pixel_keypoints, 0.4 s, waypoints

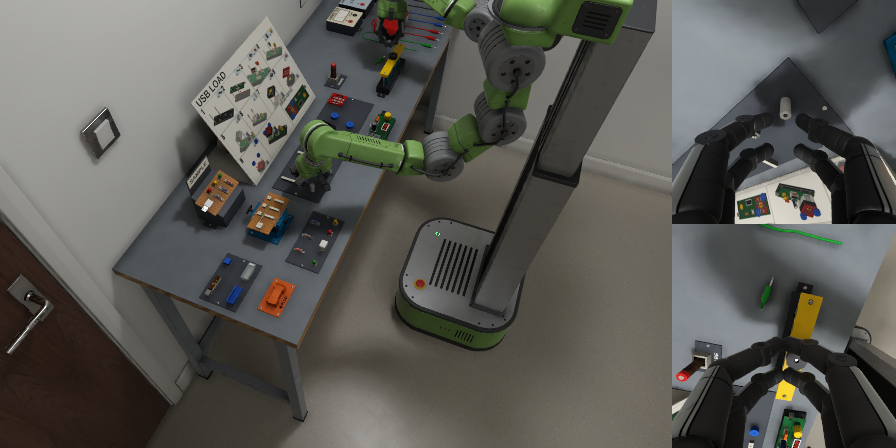R 176 -604 1674, 1 58 81, 99 13 -10, 0, tips 18 -7 146, 18 6 146, -18 5 146, -18 -8 146. L -73 -134 1449, -14 26 96, -92 33 -22, 21, tips 18 19 147, 18 -19 147, -18 -18 146, -18 19 146. Base. Camera 1997, -1 -58 -81

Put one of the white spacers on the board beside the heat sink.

R555174500t500503499i500497499m500497498r500504498 L477409506469435506479429505t500497500i500503500m500502500r500498500 B500500500
